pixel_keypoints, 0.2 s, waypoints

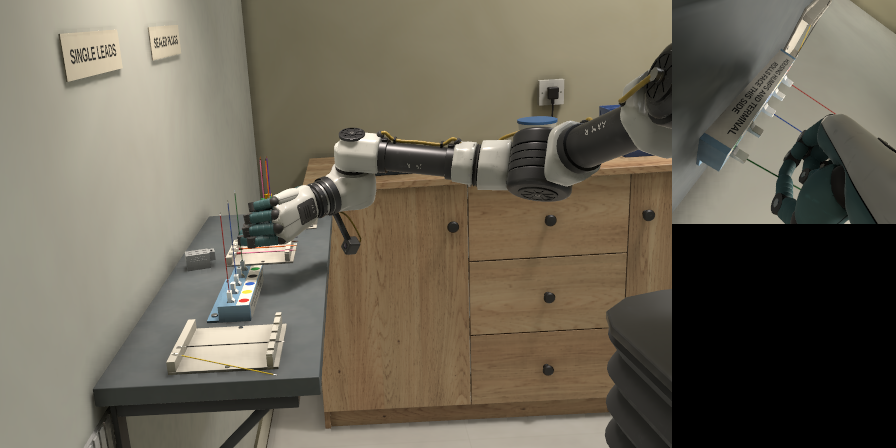R -161 19 1174, -97 19 12, -5 33 -94, 0, tips 17 41 106, 19 52 108, 7 44 67, -10 41 60, -21 41 54. Base. Camera 1267, -7 -96 -28

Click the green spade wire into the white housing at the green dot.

R471495500401514500398521500t502515490i503486490m500500497r500500499l500500498 B500500500
